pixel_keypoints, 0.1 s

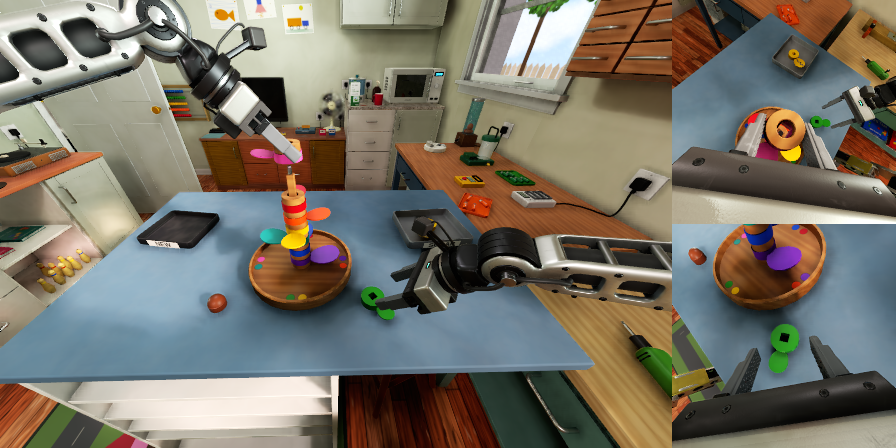R 109 130 445, -54 42 73, 54 -49 68, 69. L -86 -134 401, 58 45 68, 45 52 -73, 49. Base. Head 8 36. Camera 430, 0 -81 -59

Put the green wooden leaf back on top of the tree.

R605573509 L392308509456398514447384499
